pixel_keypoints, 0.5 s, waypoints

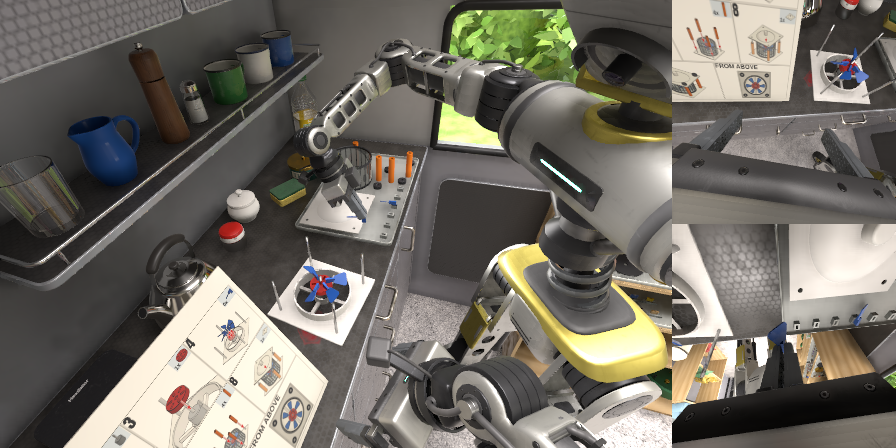R 59 -27 818, 53 69 50, 19 -66 73, 3. L 49 228 477, -46 35 82, 59 -57 57, 110. Base. Camera 1491, -8 -75 -66

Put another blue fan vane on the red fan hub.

R432480312470541342470533338 L592749499 B500500500
